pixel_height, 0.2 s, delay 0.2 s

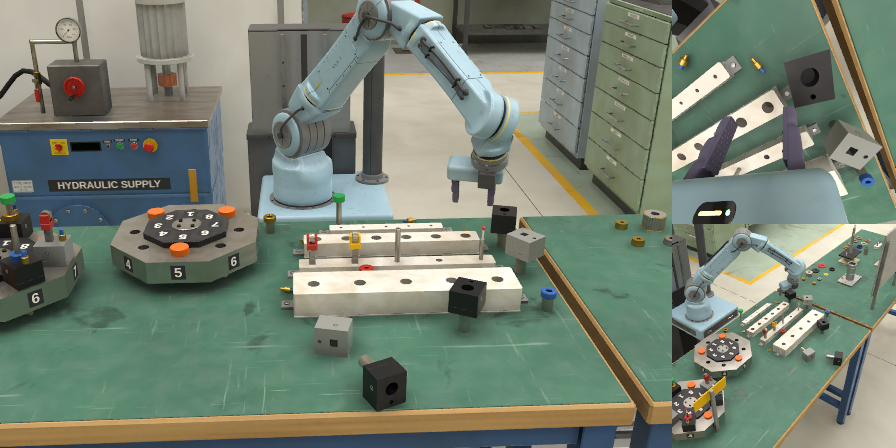R 297 543 1364, 9 94 32, 96 0 -29, 56. Base. Camera 655, 0 40 92, 100 0 0

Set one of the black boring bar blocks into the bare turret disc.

R516200107501492498500
